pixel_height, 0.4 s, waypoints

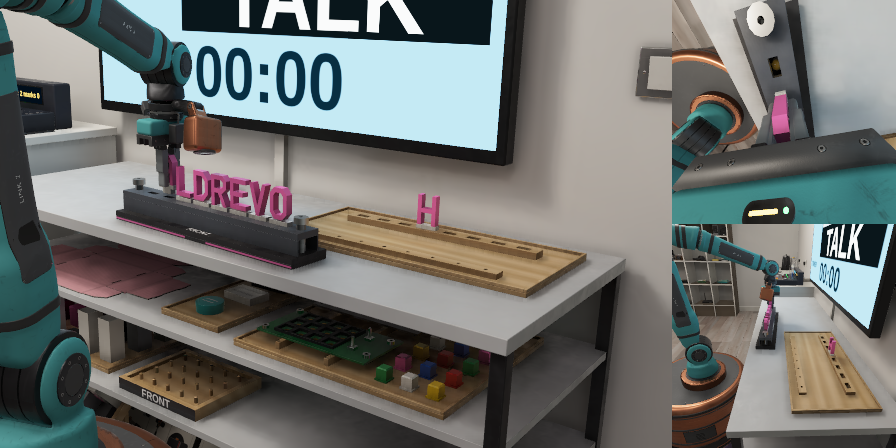R -320 322 1537, 0 100 0, 64 0 77, 14. Base. Camera 416, 1 25 97, 100 -3 0

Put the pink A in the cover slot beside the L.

R168181090500499500486 B500500500
